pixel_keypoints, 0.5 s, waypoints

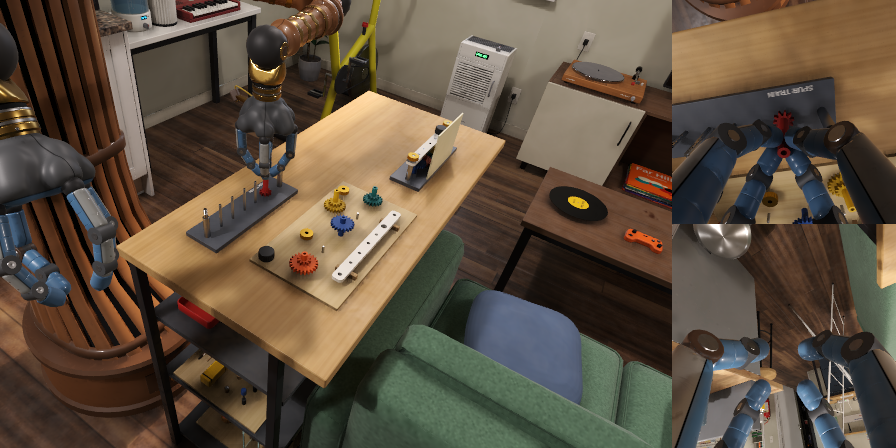R -321 69 575, 29 93 22, 90 -18 -40, 49, tips 0 -35 179, 34 0 179, 0 34 179, -34 0 179. L -164 -129 1087, -10 78 62, -4 -62 78, 11, tips 0 15 178, 15 0 179, 0 -15 179, -15 0 179. Camera 703, 11 -76 -64

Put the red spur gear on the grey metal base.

R201444500225586498260576501t500500500i501500500m500500500r500500500 L457327485460396486464410468t500510501i514500499m500490500r489500500
